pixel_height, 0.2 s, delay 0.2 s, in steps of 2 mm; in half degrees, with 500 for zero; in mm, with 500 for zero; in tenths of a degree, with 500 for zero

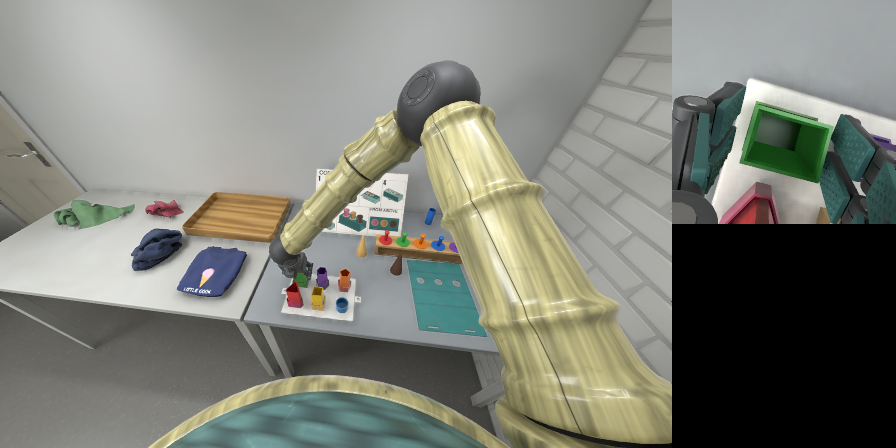R -136 684 508, 3 93 37, 99 2 -12, 65. Base. Camera 1569, 0 66 75, 100 0 0

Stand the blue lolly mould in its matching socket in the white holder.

R298267451500500500499 B500500500
